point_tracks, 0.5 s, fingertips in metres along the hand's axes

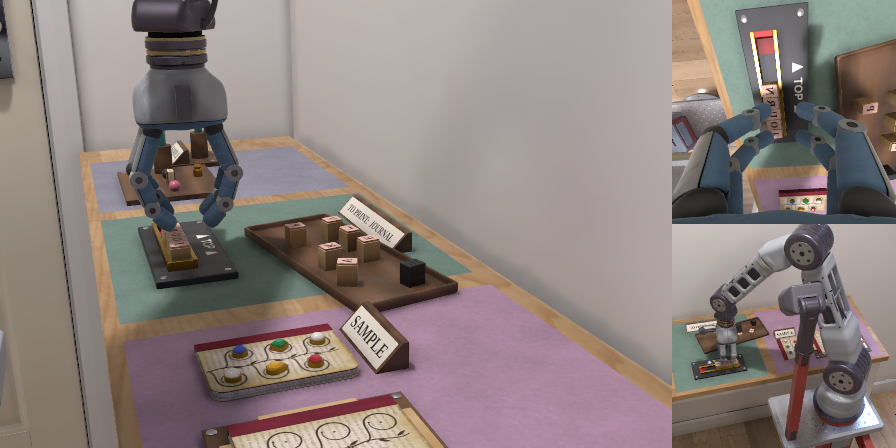R -156 -15 809, 1 95 30, 96 -9 25, 26, tips 19 -21 146, 18 21 146, -18 21 147, -18 -21 147. Camera 288, -1 -95 -30
0: (178.7, 94.3, 0.773)
1: (164.6, 210.9, 0.803)
2: (208.9, 207.1, 0.815)
3 thumb: (0.019, -0.021, 0.146)
4 index: (0.018, 0.021, 0.146)
5 middle: (-0.018, 0.021, 0.147)
6 ring: (-0.018, -0.021, 0.147)

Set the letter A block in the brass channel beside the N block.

0: (278.6, 99.5, 0.716)
1: (258.9, 223.3, 0.750)
2: (306.0, 222.2, 0.752)
